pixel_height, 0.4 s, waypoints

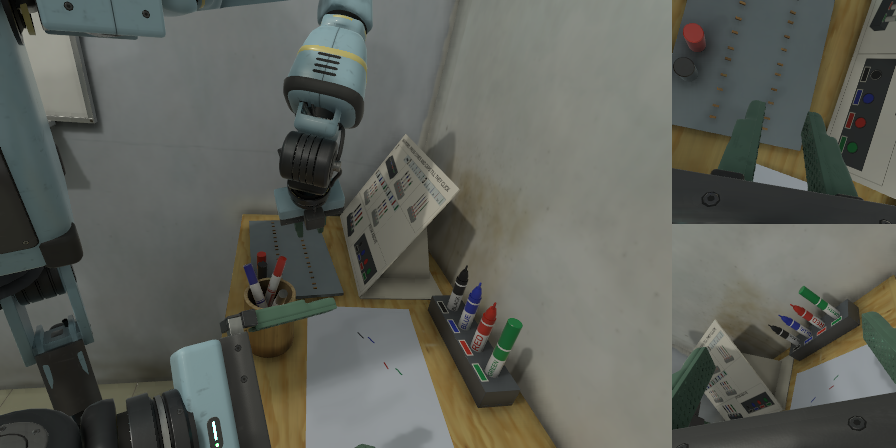R 29 259 196, 85 10 52, 34 65 -68, 110. L -14 349 597, 3 85 53, 95 -19 26, 29. Base. Camera 503, 5 49 87, 99 -11 0

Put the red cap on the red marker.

R337378244 L263238087491456519500 B500500500
